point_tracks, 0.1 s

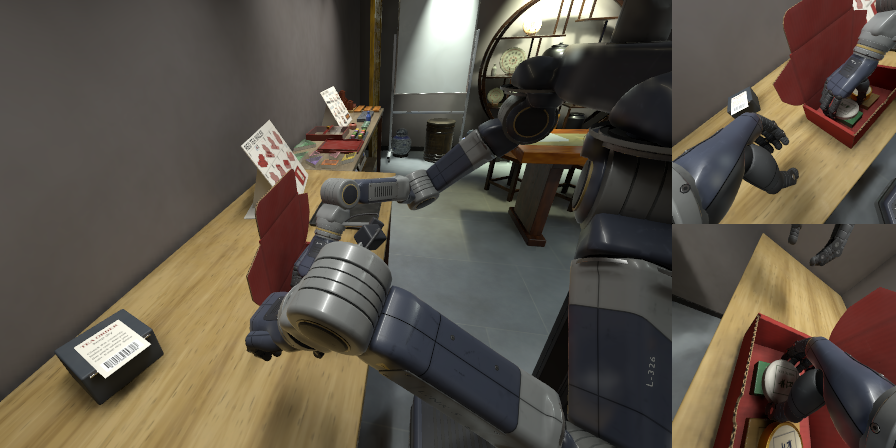R -29 166 681, 4 87 50, -52 44 -73, 69, tips 15 5 124, 21 88 125, 3 89 125, -12 83 122, -27 85 109. L -48 171 442, 17 73 66, 84 24 -48, 38, tips 15 -20 124, 21 -73 125, 4 -74 126, -13 -74 122, -27 -76 109. Base. Camera 1317, -4 -87 -49
0: (318.2, 253.4, 0.621)
1: (332.4, 285.5, 0.713)
2: (310.2, 310.3, 0.648)
3: (0.015, 0.005, 0.124)
4: (0.021, 0.088, 0.125)
5: (0.003, 0.089, 0.125)
6: (-0.012, 0.083, 0.122)
7: (-0.027, 0.085, 0.109)
10: (276.7, 293.9, 0.362)
11: (317.9, 350.2, 0.428)
12: (286.1, 333.1, 0.456)
13: (0.015, -0.020, 0.124)
14: (0.021, -0.073, 0.125)
15: (0.004, -0.074, 0.126)
16: (-0.013, -0.074, 0.122)
17: (-0.027, -0.076, 0.109)
base: (0.000, 0.000, 0.000)

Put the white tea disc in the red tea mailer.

0: (318.2, 253.6, 0.621)
1: (333.2, 284.8, 0.716)
2: (309.3, 311.5, 0.646)
3: (0.015, 0.001, 0.124)
4: (0.021, 0.092, 0.125)
5: (0.003, 0.093, 0.125)
6: (-0.012, 0.088, 0.122)
7: (-0.027, 0.086, 0.109)
10: (276.7, 293.6, 0.362)
11: (317.9, 350.0, 0.428)
12: (286.1, 332.9, 0.456)
14: (0.021, -0.074, 0.125)
15: (0.004, -0.074, 0.125)
16: (-0.013, -0.073, 0.122)
